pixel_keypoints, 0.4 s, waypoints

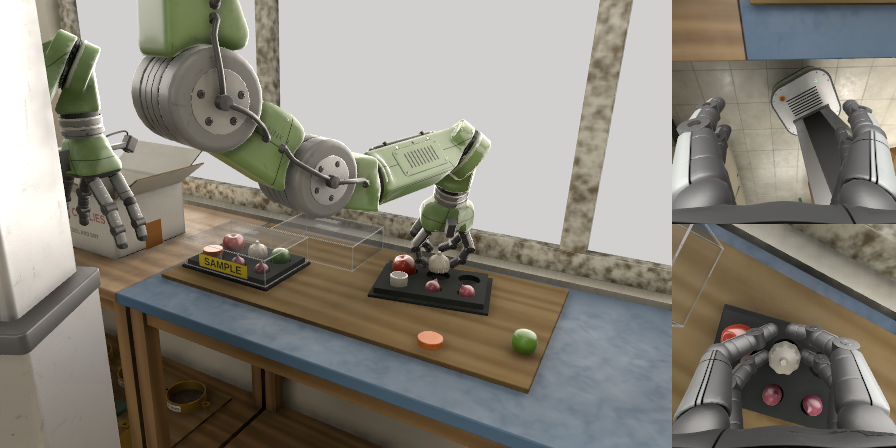R 196 59 1038, -1 70 71, 100 2 -1, 8, tips 18 -14 143, 18 10 142, -18 25 146, -18 -25 146. L -373 8 860, 3 94 34, 84 16 -52, 126, tips 18 74 147, 18 -74 147, -18 -74 147, -18 74 147. Base. Camera 455, 2 -94 -33

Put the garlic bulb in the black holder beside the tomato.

R610482503592548503609548503t500500499i500500500m500484495r500517495 L252395500296517500239495500 B500500500
